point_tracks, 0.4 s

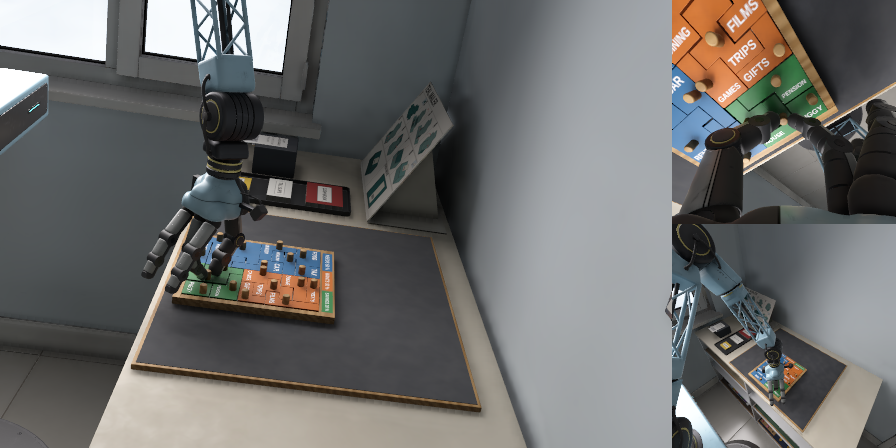R -227 75 1395, -19 92 35, -61 17 -78, 9, tips 0 -17 176, 30 111 168, 0 15 178, -30 111 167. Base. Camera 706, 15 -91 -39
0: (217.5, 202.9, 1.354)
1: (213.9, 263.5, 1.407)
2: (202.0, 266.9, 1.384)
3: (0.000, -0.017, 0.176)
4: (0.030, 0.111, 0.168)
5: (0.000, 0.015, 0.178)
6: (-0.030, 0.111, 0.167)
base: (0.000, 0.000, 0.000)

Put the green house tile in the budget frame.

0: (217.5, 203.7, 1.355)
1: (215.8, 263.7, 1.411)
2: (200.2, 268.2, 1.381)
3: (0.000, -0.023, 0.176)
4: (0.030, 0.113, 0.166)
5: (0.000, 0.020, 0.179)
6: (-0.030, 0.113, 0.166)
